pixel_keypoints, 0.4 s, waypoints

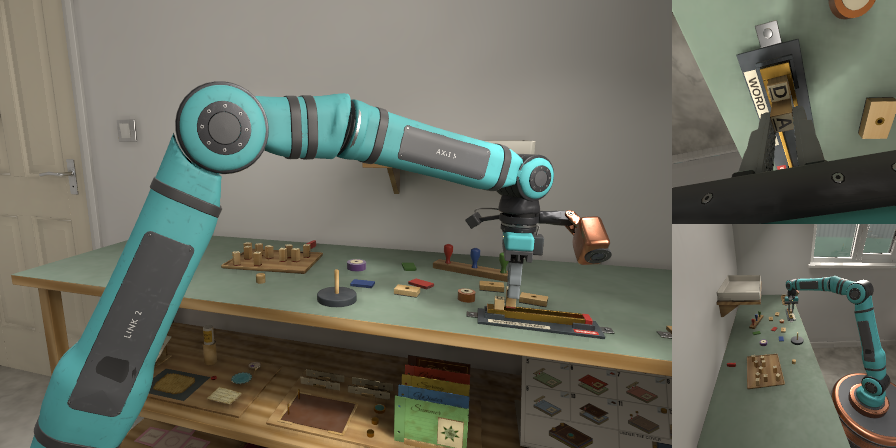R 351 130 840, 1 98 20, 32 -19 93, 19. Base. Camera 1163, -1 -98 -20

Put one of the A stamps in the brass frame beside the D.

R679513502675603513673597492 B500500500
